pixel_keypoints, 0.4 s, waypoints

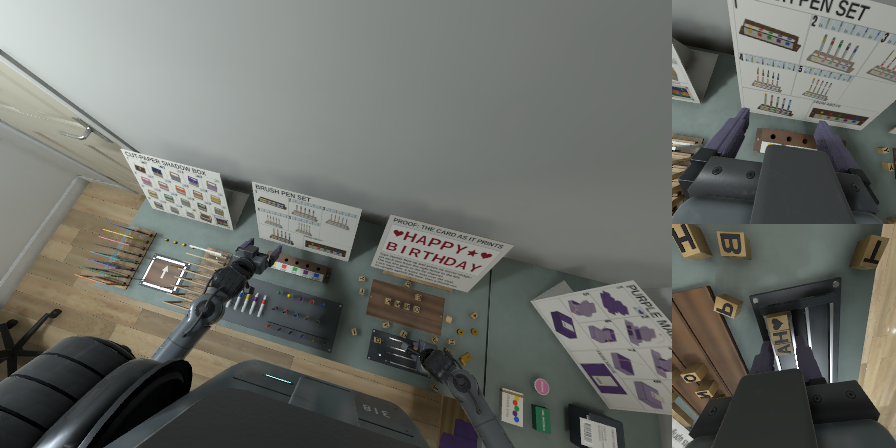R 312 490 864, 1 32 95, -27 91 -31, 33. L -250 79 791, 18 -38 91, 96 25 -8, 94. Base. Camera 1005, 0 -31 -95

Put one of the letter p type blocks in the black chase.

R592700486
